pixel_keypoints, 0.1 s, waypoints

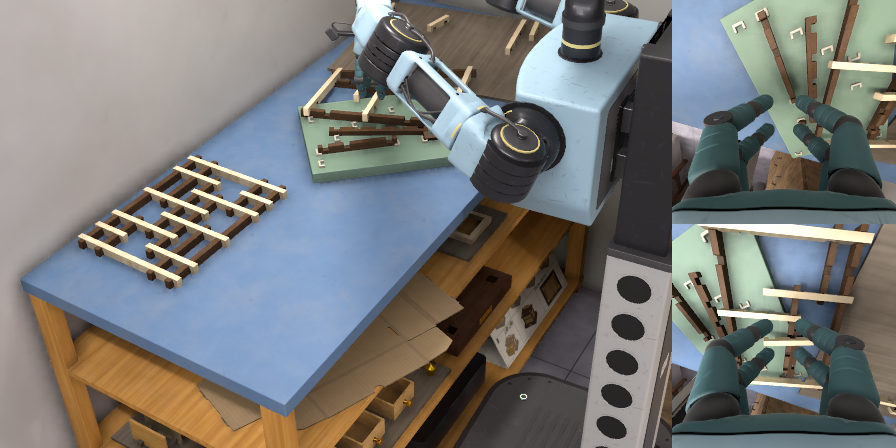R 84 -396 2120, 2 86 50, 22 -49 84, 22, tips 19 -19 131, 19 19 131, -19 19 131, -19 -19 131. L 75 -271 1929, 5 82 57, 24 -57 79, 22, tips 19 19 131, 19 -19 131, -19 -19 131, -19 19 131. Base. Camera 1911, -6 -80 -60

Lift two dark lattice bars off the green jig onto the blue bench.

R536149498535234497538222499t500499500i500500500m500500500r500500500 L534212498538290498534304498t500500500i500500500m500500500r500500500 B497481477
